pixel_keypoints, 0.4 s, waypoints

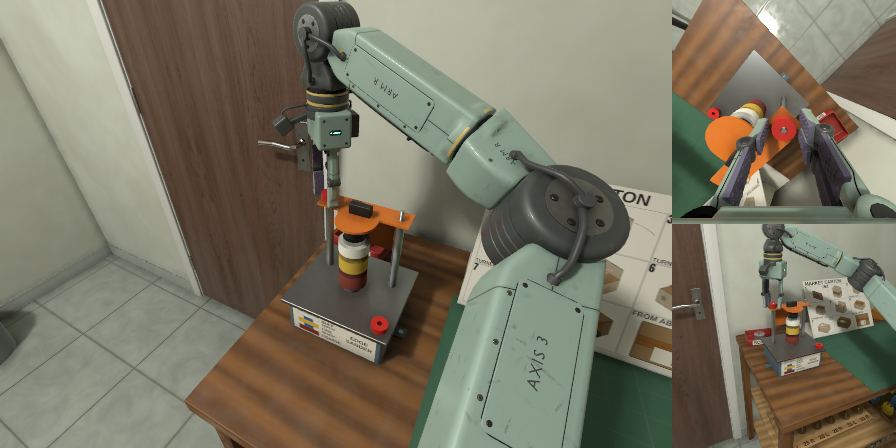R -12 -60 576, 0 81 58, -27 -56 78, 38. Base. Head 22 35. Camera 544, 0 -82 -58

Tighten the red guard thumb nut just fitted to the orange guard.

R492350500502453527483445474 B500500500 E499500
